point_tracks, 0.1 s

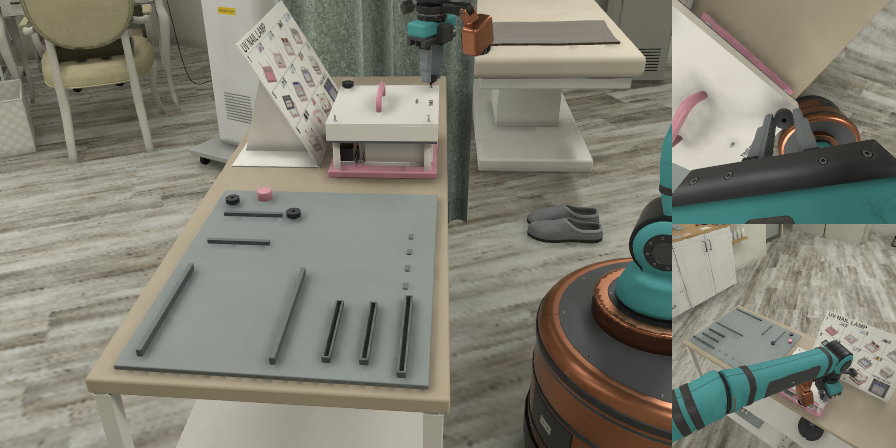R 208 -326 1520, 5 87 48, 69 -38 62, 26. Camera 610, -5 -87 -48
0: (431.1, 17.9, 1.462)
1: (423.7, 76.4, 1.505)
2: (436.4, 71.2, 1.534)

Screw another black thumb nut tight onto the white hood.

0: (431.0, 20.9, 1.465)
1: (427.2, 77.7, 1.517)
2: (432.8, 75.4, 1.529)
